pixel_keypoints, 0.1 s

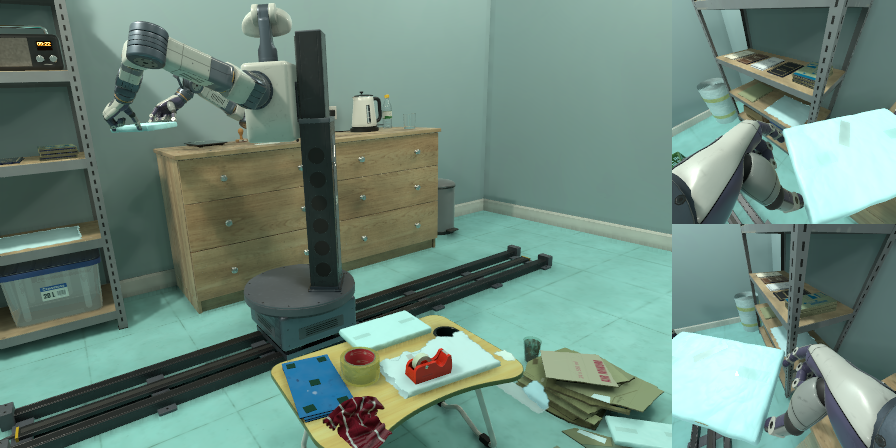R -722 -416 1864, -2 95 -32, -98 4 17, 53, tips 12 1 124, 21 95 125, 6 44 75, -10 40 66, -22 40 59. L -750 -344 1602, 9 64 76, 100 -8 -5, 49, tips 12 -1 125, 20 -96 124, 5 -35 75, -9 -33 67, -20 -34 60. Base. Camera 978, -5 -96 -27

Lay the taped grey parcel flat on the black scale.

R331313497333349497320351496t513503500i503498500m500499499r500500500l501500500 L276313503303353503282357503t513501500i503500500m500500499r500500499l500500500 B500500433
